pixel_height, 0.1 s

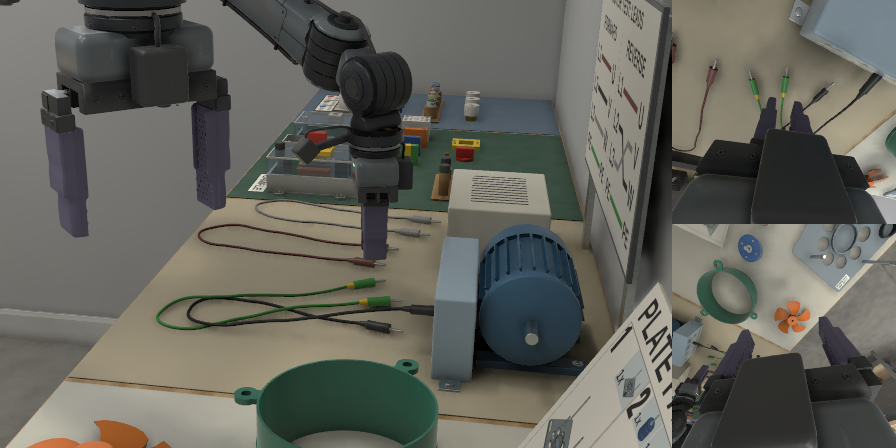R -132 211 609, 0 100 0, -81 0 -58, 94. L 54 428 1074, 2 100 0, 5 0 -100, 23. Base. Camera 513, 0 35 94, 100 -1 0

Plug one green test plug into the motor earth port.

R144201301 L373246083500500500500 B500500500
